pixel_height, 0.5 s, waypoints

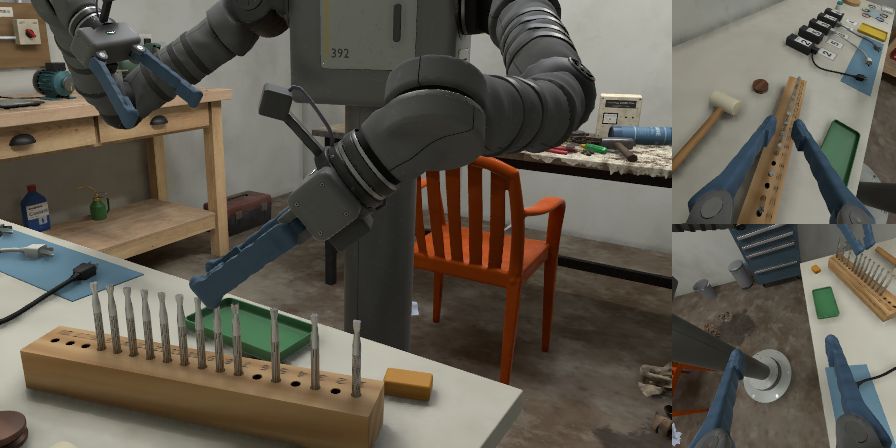R -270 116 976, 68 66 -31, -51 12 -85, 124. L -111 225 538, -77 63 12, 15 0 99, 25. Camera 367, 0 30 95, 100 0 0

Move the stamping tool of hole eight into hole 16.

R163106252 L220331087
